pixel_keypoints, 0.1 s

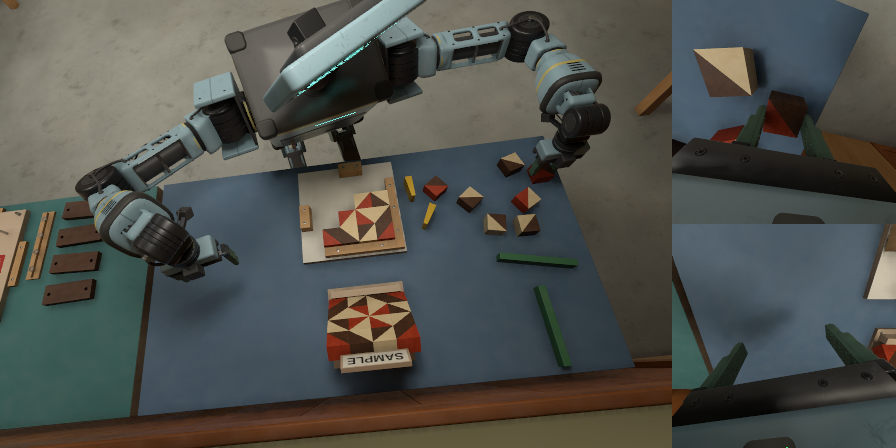R -295 104 820, 9 37 92, 94 -33 5, 110. L 585 -154 988, 9 39 92, 99 -16 -3, 47. Base. Camera 937, -9 -38 -92

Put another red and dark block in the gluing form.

R350542500 L727378494716413495696418495 B500500500
